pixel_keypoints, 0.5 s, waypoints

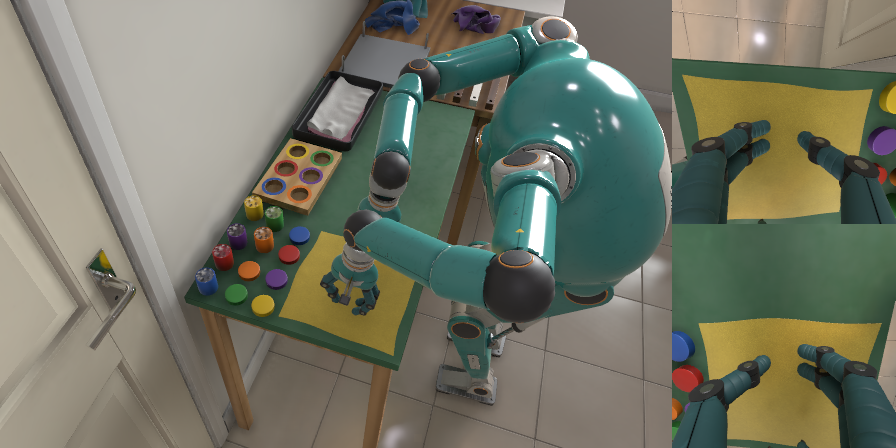R 78 45 1223, -11 62 77, 94 32 -13, 29, tips 0 -23 145, 12 23 146, -12 22 147. L 23 157 1127, -11 62 77, -94 -33 13, 29, tips 0 23 145, 12 -23 146, -12 -23 146. Base. Camera 1009, 1 -65 -76

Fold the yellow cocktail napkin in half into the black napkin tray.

R543489506526536506543544506t500500500i500500500m500500500 L519575506499616506523630505t500500500i500500500m500500500 B500500500
